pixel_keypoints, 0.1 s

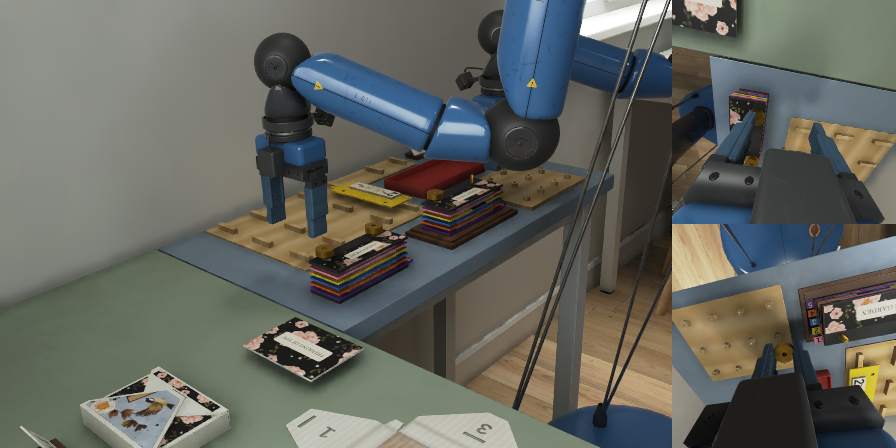R 288 -112 1362, 6 92 38, -72 30 -63, 26. L -56 -6 1087, 6 92 38, -71 -23 66, 75. Base. Camera 504, -6 -92 -38

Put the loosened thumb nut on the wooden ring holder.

R664320511666416504658419518 L453371500 B500500500
